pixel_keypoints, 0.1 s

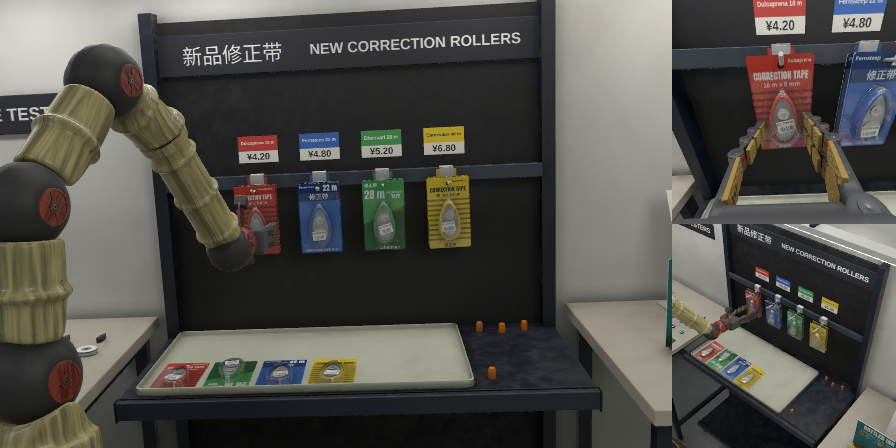R -174 21 1691, 7 -9 99, 100 -5 -8, 61. Base. Camera 566, -5 -98 -18

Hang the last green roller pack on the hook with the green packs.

R409523495 B500500500
